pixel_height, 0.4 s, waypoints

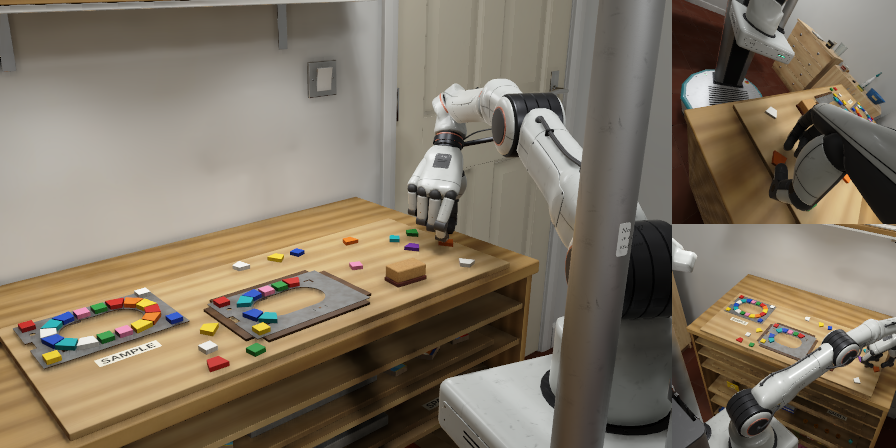R 230 524 1389, 0 100 1, -37 0 -93, 15, tips 24 41 154, 24 92 156, 9 62 105, -14 57 94, -30 55 85. Base. Camera 550, 0 33 94, 100 1 0

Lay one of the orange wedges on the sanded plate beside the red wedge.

R444246007500500500501t500500500i500500500m500500500r500500500l500500499 B500500500
